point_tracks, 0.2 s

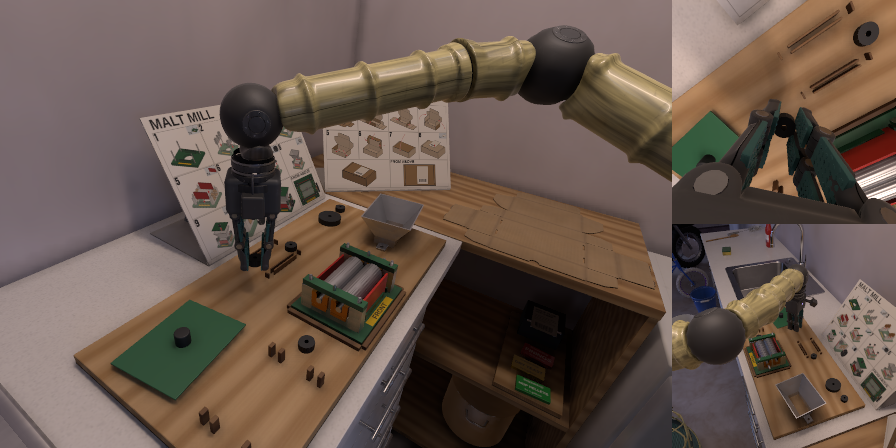R -138 50 609, -10 86 49, 98 0 19, 20. Base. Camera 1363, 9 -86 -50
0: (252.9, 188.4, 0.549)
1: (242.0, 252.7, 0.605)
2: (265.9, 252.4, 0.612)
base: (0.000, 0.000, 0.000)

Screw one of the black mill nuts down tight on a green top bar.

0: (283.3, 180.2, 0.560)
1: (276.9, 245.6, 0.614)
2: (287.9, 242.7, 0.625)
base: (0.000, 0.000, 0.001)
